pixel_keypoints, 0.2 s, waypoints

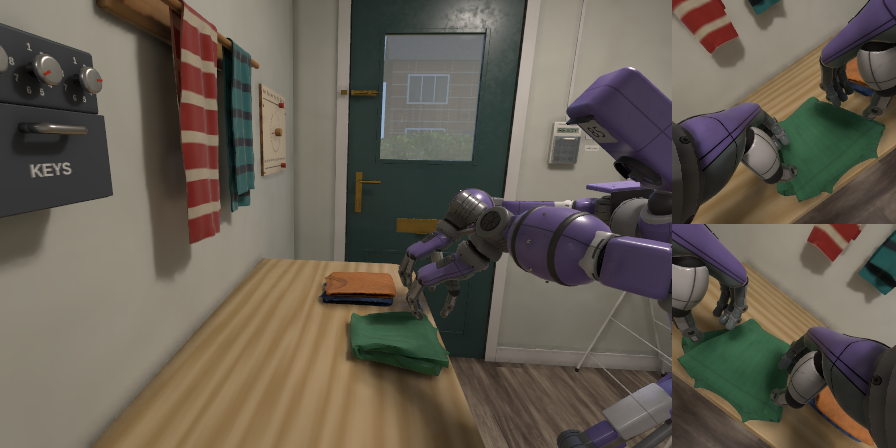R 212 154 878, -4 99 16, -100 -3 -6, 34, tips 15 22 124, 21 71 125, 4 71 125, -12 72 122. L 204 182 750, -2 95 31, 98 8 -20, 34, tips 15 -23 124, 21 -71 126, 4 -71 126, -13 -72 122. Base. Camera 449, 2 -98 -21

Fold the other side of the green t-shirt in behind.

R590521500596592500576592501t500500500m500499499r500500500 L602550501611630500582624502t500501500i500500500m500500500r500500500 B500500500
